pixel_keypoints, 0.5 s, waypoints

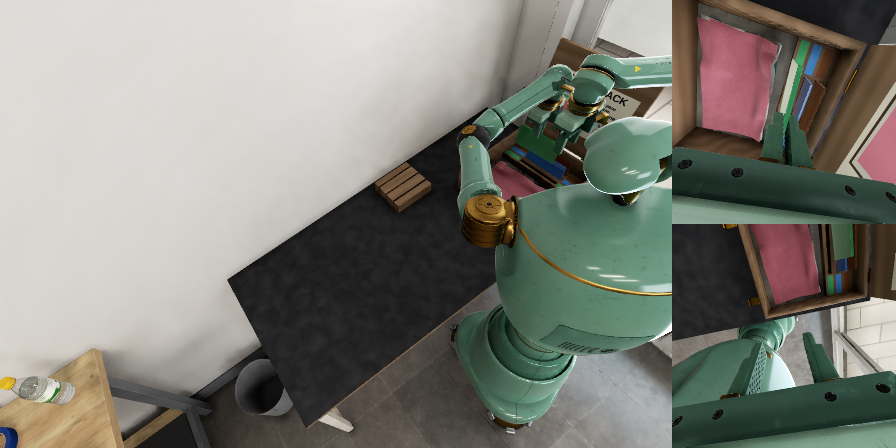R 606 -212 976, 19 52 83, 80 -57 17, 44. L 672 -303 1235, 18 53 83, 78 -59 21, 5. Base. Camera 1203, -19 -53 -83

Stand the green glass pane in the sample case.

R743325500 L717343521708381518705385520 B500500500
